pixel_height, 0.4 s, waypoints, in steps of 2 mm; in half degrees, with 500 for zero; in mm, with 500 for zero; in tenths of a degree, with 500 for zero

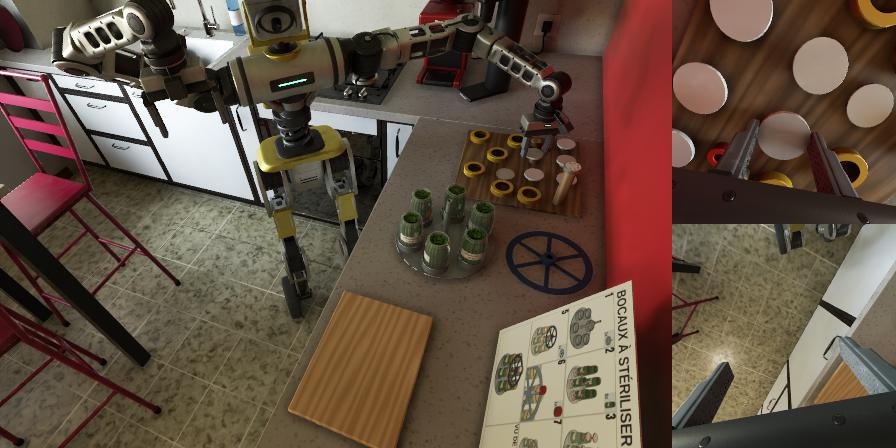R -335 427 711, 0 100 0, 96 0 27, 110. L 514 780 975, 0 100 0, -100 0 -2, 51. Base. Camera 1725, -7 73 68, 99 10 0

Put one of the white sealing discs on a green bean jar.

R193123649 L509158496500500500486 B500500500
